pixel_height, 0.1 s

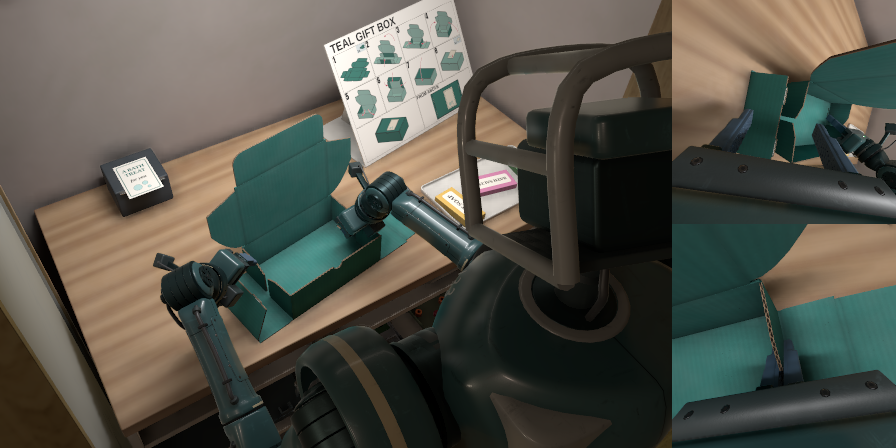R 30 982 916, -31 87 37, 77 1 64, 2. L -181 892 704, 18 75 64, 61 -60 52, 81. Base. Camera 1000, 0 73 69, 100 0 0

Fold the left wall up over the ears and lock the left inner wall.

R349233004497501502498 L238279105511499489529
